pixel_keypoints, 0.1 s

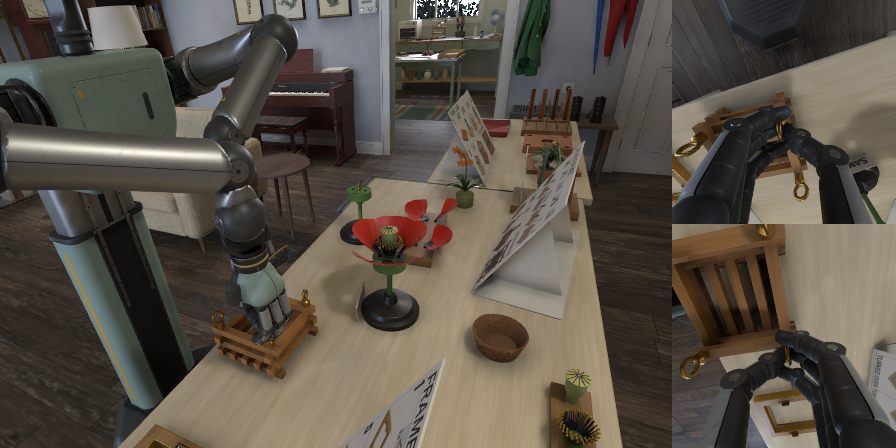R -127 193 706, 8 87 48, 83 20 -51, 0, tips 0 -3 143, 23 0 143, 0 9 148, -23 -5 143. L -171 116 855, 7 88 48, 73 -37 57, 0, tips 0 5 144, 23 -1 145, 0 -9 147, -23 1 145. Base. Camera 607, -7 -88 -48

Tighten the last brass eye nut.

R418578500427654502434662498t500507496m500492498 L412508499427577495418579504t500491496i500502499m500510496r500502499 B500500500
